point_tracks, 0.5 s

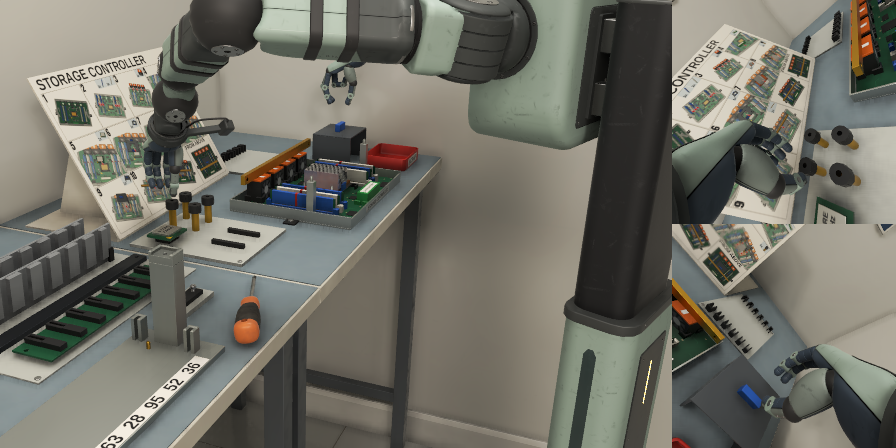R 8 -287 1718, -3 93 37, -94 -15 32, 28, tips 13 19 104, 20 60 106, 5 59 105, -8 34 55. L -289 -66 1295, -4 92 39, 48 36 -80, 30, tips 13 -18 104, 18 -61 105, 3 -61 105, -11 -61 102. Base. Camera 481, 2 -93 -36
0: (339.8, 45.3, 1.674)
1: (348.2, 99.4, 1.710)
2: (328.5, 97.3, 1.726)
3: (0.013, 0.019, 0.104)
4: (0.020, 0.060, 0.106)
5: (0.005, 0.059, 0.105)
6: (-0.008, 0.034, 0.055)
10: (165.0, 117.4, 1.248)
11: (172.7, 189.6, 1.275)
12: (164.0, 180.3, 1.315)
13: (0.013, -0.018, 0.104)
14: (0.018, -0.061, 0.105)
15: (0.003, -0.061, 0.105)
16: (-0.011, -0.061, 0.102)
base: (0.000, 0.000, 0.000)

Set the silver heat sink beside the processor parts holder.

0: (339.8, 45.2, 1.673)
1: (348.3, 99.4, 1.710)
2: (328.4, 97.2, 1.725)
5: (0.005, 0.060, 0.105)
6: (-0.008, 0.034, 0.056)
10: (177.2, 100.5, 1.251)
11: (185.7, 174.6, 1.269)
12: (175.3, 162.7, 1.325)
13: (0.013, -0.007, 0.104)
14: (0.018, -0.072, 0.105)
15: (0.003, -0.071, 0.105)
16: (-0.011, -0.072, 0.102)
